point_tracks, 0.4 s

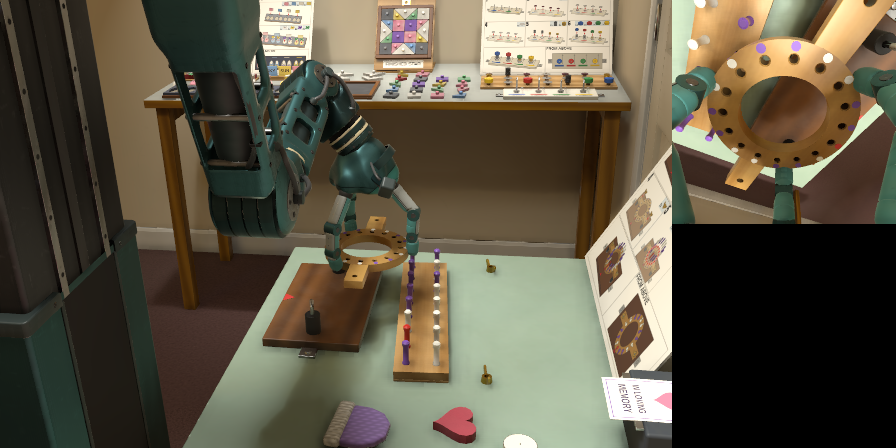R 45 29 1138, 6 92 40, -98 -3 20, 117, tips 0 -67 154, 58 33 153, -58 33 153. Base. Camera 595, -5 -92 -40
0: (362.2, 166.1, 1.090)
1: (411.8, 244.5, 1.124)
2: (320.4, 241.3, 1.152)
3: (0.000, -0.067, 0.154)
4: (0.058, 0.033, 0.153)
5: (-0.058, 0.033, 0.153)
base: (0.000, 0.000, 0.000)

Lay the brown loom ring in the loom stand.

0: (319.9, 165.0, 1.106)
1: (364.5, 242.4, 1.142)
2: (285.0, 239.3, 1.166)
3: (0.000, -0.047, 0.154)
4: (0.027, 0.015, 0.151)
5: (-0.027, 0.015, 0.151)
